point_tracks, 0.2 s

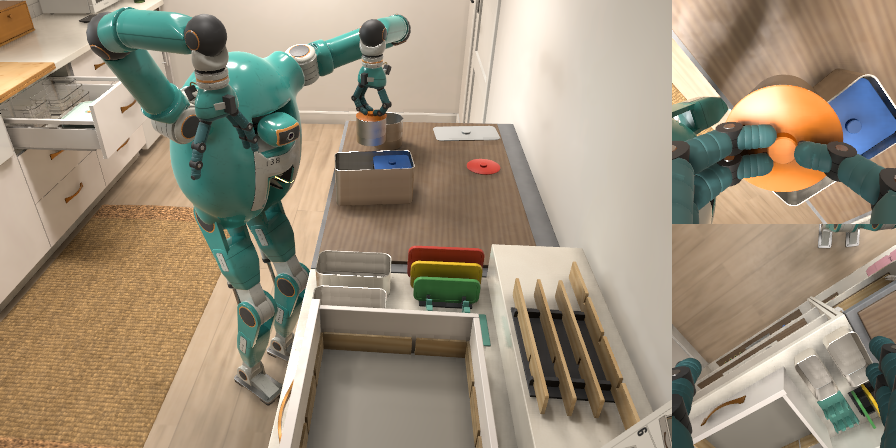R -220 -132 1104, 3 83 55, 59 -46 66, 126, tips 0 -75 146, 12 74 147, -12 74 147. L 105 -321 1642, 2 83 55, 73 36 -57, 13, tips 0 16 129, 12 -13 131, -12 -15 131. Base. Camera 1731, -3 -83 -55
0: (214.5, 97.7, 1.037)
1: (195.3, 170.5, 1.055)
2: (249.2, 142.4, 1.152)
3: (0.000, -0.075, 0.146)
4: (0.012, 0.074, 0.147)
5: (-0.012, 0.074, 0.147)
10: (371.3, 73.6, 1.576)
11: (375.0, 115.1, 1.632)
12: (366.4, 112.4, 1.651)
13: (0.000, 0.016, 0.129)
14: (0.012, -0.013, 0.131)
15: (-0.012, -0.015, 0.131)
base: (0.000, 0.000, 0.000)

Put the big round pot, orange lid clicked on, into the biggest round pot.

0: (214.5, 97.3, 1.038)
1: (195.3, 170.2, 1.056)
2: (249.2, 142.2, 1.152)
10: (377.0, 71.0, 1.597)
11: (378.7, 111.6, 1.657)
12: (373.5, 110.0, 1.669)
13: (0.000, 0.002, 0.120)
14: (0.012, 0.000, 0.122)
15: (-0.012, -0.001, 0.123)
